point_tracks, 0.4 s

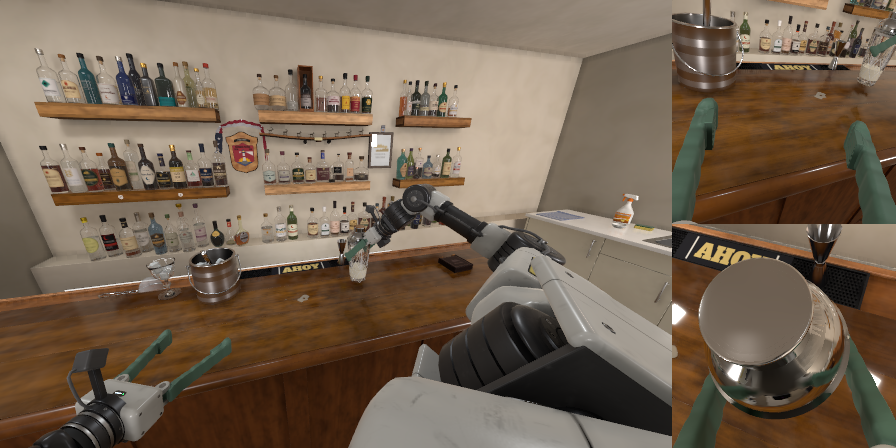R 85 107 867, -45 55 71, 73 -22 64, 86. L -291 246 462, 16 -15 98, 99 5 -15, 124. Camera 518, 0 -94 -33
0: (374.9, 234.9, 0.782)
1: (347.5, 255.1, 0.833)
2: (365.9, 246.8, 0.901)
10: (134.3, 394.9, 0.345)
11: (226.1, 347.0, 0.452)
12: (163.7, 337.9, 0.473)

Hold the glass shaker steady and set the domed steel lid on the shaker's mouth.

0: (374.8, 237.2, 0.783)
1: (349.8, 256.0, 0.842)
2: (363.6, 249.7, 0.894)
10: (133.8, 395.4, 0.344)
11: (225.9, 347.1, 0.451)
12: (163.4, 338.0, 0.472)
